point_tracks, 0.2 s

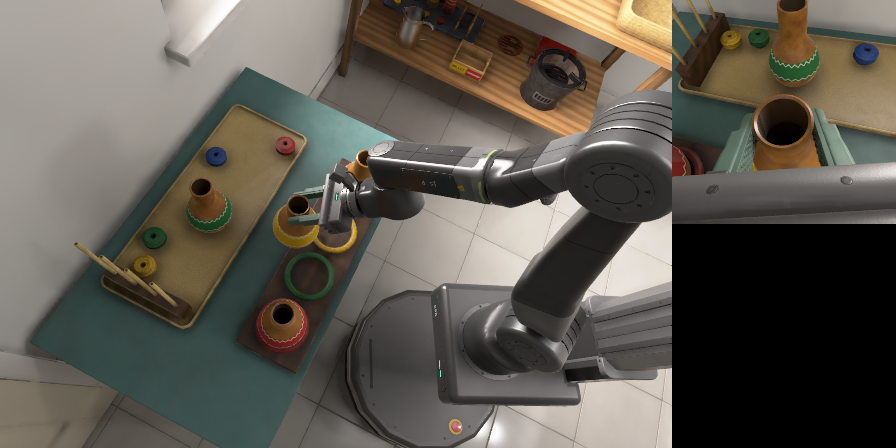R -78 -32 866, -86 10 50, 13 -91 40, 46. Base. Camera 991, 13 -38 -91
0: (348.3, 200.1, 0.806)
1: (294.1, 221.9, 0.853)
2: (299.5, 193.2, 0.879)
base: (0.000, 0.000, 0.000)

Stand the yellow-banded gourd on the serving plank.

0: (371.5, 199.0, 0.822)
1: (317.0, 214.4, 0.874)
2: (323.2, 191.1, 0.897)
base: (0.000, 0.000, -0.001)
